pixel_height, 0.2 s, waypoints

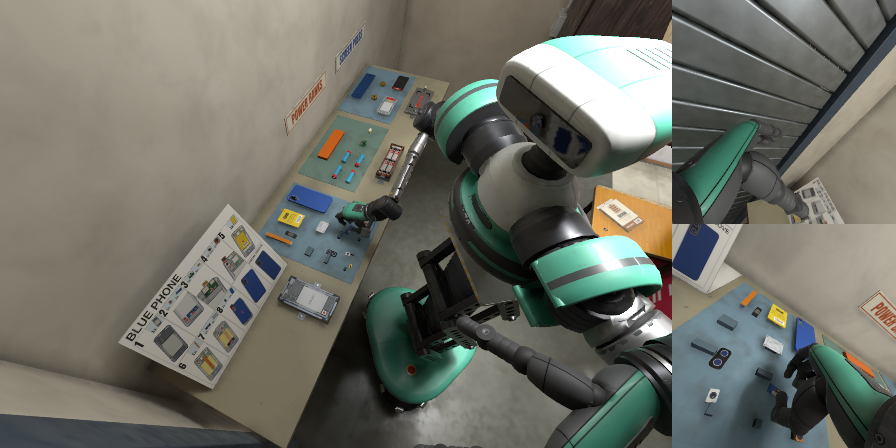R 28 967 622, -11 99 3, -84 -11 54, 11, tips 17 29 107, 18 65 108, 6 44 74, -10 40 66, -22 39 60. L 94 314 38, -81 40 42, 47 3 88, 96, tips 15 12 123, 21 -106 124, 4 -106 125, -13 -107 122, -28 -104 102. Base. Camera 1000, -2 83 55, 100 2 0

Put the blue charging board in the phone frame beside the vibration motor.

R349225023501509495499t500500499i500500500m500500500r500500499l500500500 L450386686 B500500500
